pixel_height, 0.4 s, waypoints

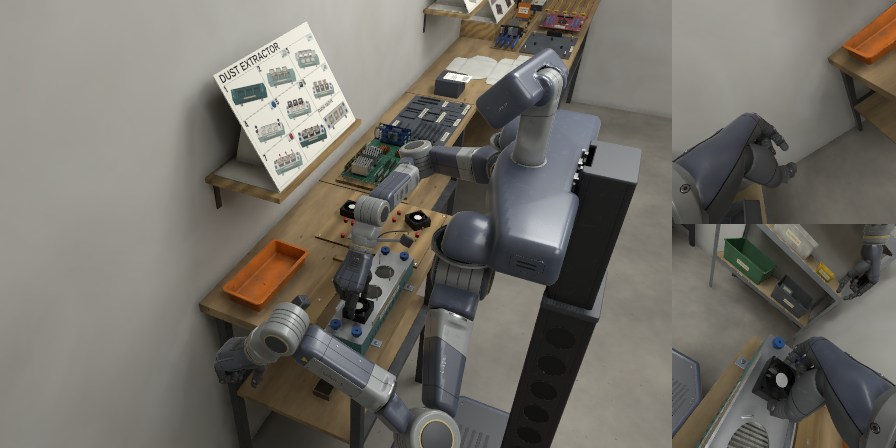R 44 992 1002, 1 100 -2, -44 -1 -90, 36, tips 15 11 124, 15 80 125, 6 45 63, -10 42 56, -22 42 51. L -185 912 723, 1 100 -1, 89 -1 -45, 11, tips 15 -29 125, 15 -65 126, 7 -44 74, -10 -40 66, -21 -39 60. Base. Camera 1064, -1 59 80, 100 1 0

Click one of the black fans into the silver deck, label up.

R357304076500500500485t501524497i502478496m500500500r500500500l500500500 L245377153500500500499t501500500i500500500m500500500r500500500l501500500 B500500500
